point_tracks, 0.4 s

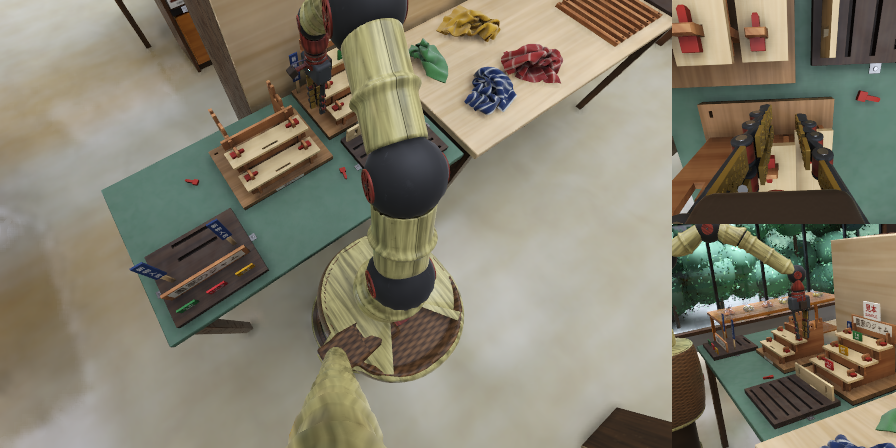R -59 -411 963, -1 37 93, 57 76 -30, 27. Base. Camera 911, 0 -36 -93
0: (315.9, 74.0, 0.851)
1: (314.1, 99.8, 0.970)
2: (321.6, 108.4, 0.956)
base: (0.000, 0.000, 0.000)

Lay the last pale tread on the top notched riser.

0: (353.5, 72.6, 0.883)
1: (347.6, 97.6, 1.002)
2: (355.3, 105.9, 0.988)
